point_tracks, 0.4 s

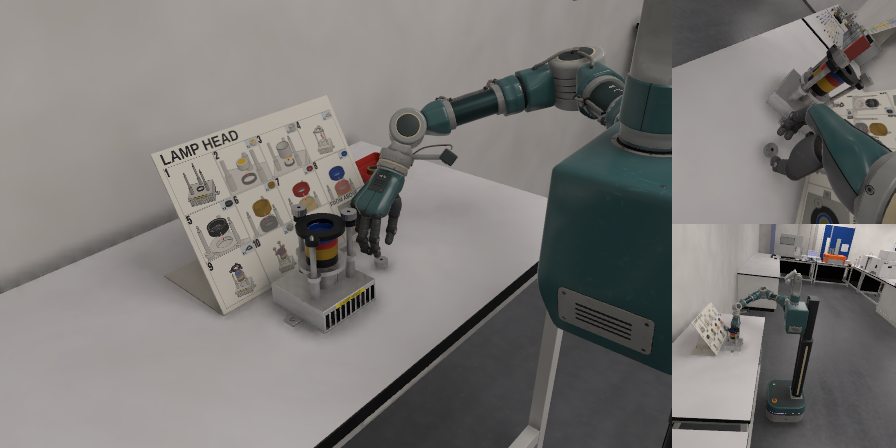R 86 38 1155, 3 87 48, -63 39 -67, 35, tips 15 22 124, 24 72 126, 7 72 125, -9 40 66, -21 39 60. Base. Camera 643, -4 -88 -48
0: (380.5, 186.0, 1.097)
1: (388.4, 237.2, 1.174)
2: (371.7, 249.2, 1.137)
3: (0.015, 0.022, 0.124)
4: (0.024, 0.072, 0.126)
5: (0.007, 0.072, 0.125)
6: (-0.009, 0.040, 0.066)
7: (-0.021, 0.039, 0.060)
base: (0.000, 0.000, 0.000)

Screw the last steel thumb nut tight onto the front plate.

0: (380.6, 189.7, 1.101)
1: (388.4, 240.6, 1.177)
2: (371.8, 252.7, 1.140)
6: (-0.009, 0.040, 0.065)
7: (-0.021, 0.039, 0.059)
